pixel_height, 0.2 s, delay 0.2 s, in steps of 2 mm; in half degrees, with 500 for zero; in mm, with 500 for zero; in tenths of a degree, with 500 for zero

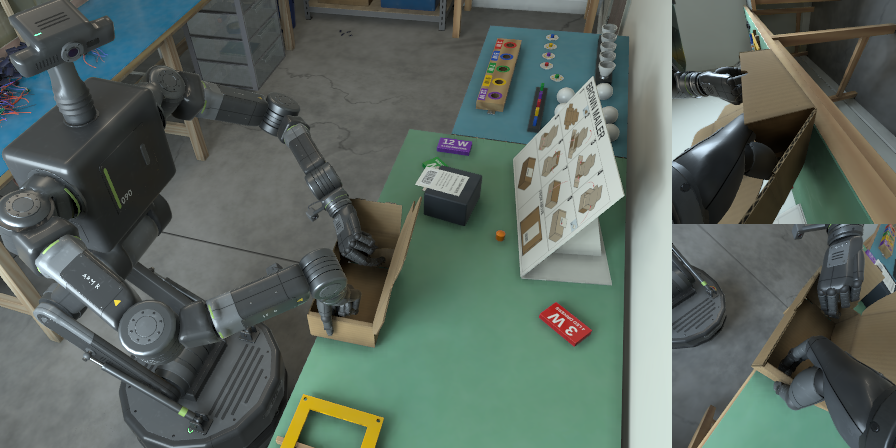R -95 987 688, -9 95 -31, 27 32 91, 5, tips 16 36 122, 21 56 124, 8 57 123, -10 43 56, -22 42 51. L 11 991 874, 80 56 -24, 29 1 96, 0, tips 15 -40 124, 24 -52 125, 6 -52 126, -10 -43 56, -22 -42 51. Base. Camera 1825, -6 70 71, 100 9 0

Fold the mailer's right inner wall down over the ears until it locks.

R331325422533499490495t497510497i502498500m499497499r500500499l501499501 L377260411501500501501t510473487i497512494m499507497r500500500l501501501 B500500500
